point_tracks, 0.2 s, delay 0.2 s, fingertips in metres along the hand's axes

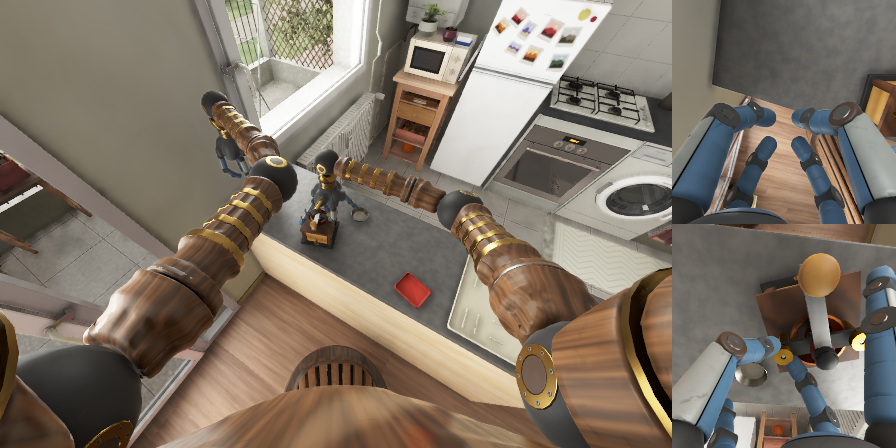R -29 -42 988, 0 56 83, -34 -78 53, 18, tips 0 -19 179, 123 0 175, -1 19 179, -123 0 175. L -378 -217 972, 0 56 83, 84 -45 31, 33, tips 0 26 179, 27 0 179, 0 -27 179, -27 0 179. Base. Camera 1865, 0 -56 -83
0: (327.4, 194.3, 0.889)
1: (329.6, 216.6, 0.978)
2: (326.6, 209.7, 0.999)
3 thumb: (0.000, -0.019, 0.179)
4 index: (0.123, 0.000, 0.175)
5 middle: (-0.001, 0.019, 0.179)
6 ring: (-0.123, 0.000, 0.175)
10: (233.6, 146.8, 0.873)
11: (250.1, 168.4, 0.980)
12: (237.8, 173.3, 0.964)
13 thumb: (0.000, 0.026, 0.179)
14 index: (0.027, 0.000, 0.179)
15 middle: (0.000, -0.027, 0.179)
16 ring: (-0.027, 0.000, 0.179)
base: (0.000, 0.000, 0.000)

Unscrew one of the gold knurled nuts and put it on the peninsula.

0: (327.5, 194.3, 0.889)
1: (330.0, 217.2, 0.976)
2: (326.4, 209.0, 1.001)
3 thumb: (0.000, -0.024, 0.178)
4 index: (0.123, 0.000, 0.174)
5 middle: (-0.001, 0.023, 0.178)
6 ring: (-0.123, 0.000, 0.174)
10: (233.6, 146.8, 0.873)
11: (250.1, 168.4, 0.981)
12: (237.8, 173.3, 0.964)
13 thumb: (0.000, 0.027, 0.179)
14 index: (0.027, 0.000, 0.178)
15 middle: (0.000, -0.027, 0.178)
